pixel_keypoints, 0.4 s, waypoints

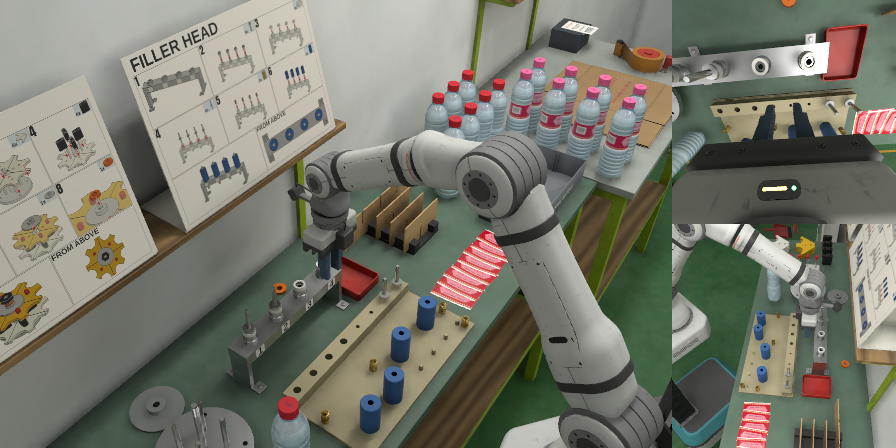R -11 87 1336, 1 78 63, 60 -51 62, 25. Base. Camera 1084, -1 -78 -63

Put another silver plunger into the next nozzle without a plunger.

R550505564542580561555562560 B500500500
